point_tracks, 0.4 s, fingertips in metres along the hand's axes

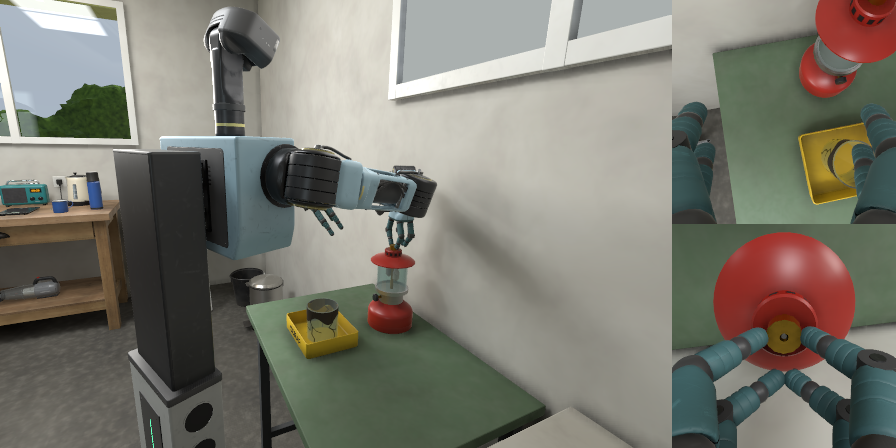R 209 64 1118, -2 97 23, -30 -22 93, 23, tips 18 -19 130, 19 20 131, -19 7 127, -19 -7 127. L -16 2 1176, 51 80 31, 24 22 -95, 112, tips 18 66 131, 19 -66 131, -19 -67 131, -19 66 131. Base. Camera 600, 2 -97 -23
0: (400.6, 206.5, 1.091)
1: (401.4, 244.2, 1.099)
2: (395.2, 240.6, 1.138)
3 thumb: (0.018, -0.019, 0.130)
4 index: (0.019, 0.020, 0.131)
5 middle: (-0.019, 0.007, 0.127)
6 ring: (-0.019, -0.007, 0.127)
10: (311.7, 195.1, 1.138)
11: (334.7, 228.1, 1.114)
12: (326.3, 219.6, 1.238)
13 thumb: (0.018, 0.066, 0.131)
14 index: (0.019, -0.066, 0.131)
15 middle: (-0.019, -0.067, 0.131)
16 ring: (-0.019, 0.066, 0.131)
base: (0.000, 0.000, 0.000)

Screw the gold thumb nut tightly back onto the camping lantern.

0: (397.5, 206.1, 1.101)
1: (403.4, 243.0, 1.114)
2: (387.3, 240.2, 1.143)
3 thumb: (0.018, -0.027, 0.130)
4 index: (0.019, 0.026, 0.131)
5 middle: (-0.019, 0.022, 0.130)
6 ring: (-0.019, -0.021, 0.130)
10: (311.7, 195.1, 1.138)
11: (334.7, 228.1, 1.113)
12: (326.2, 219.6, 1.238)
15 middle: (-0.019, -0.066, 0.131)
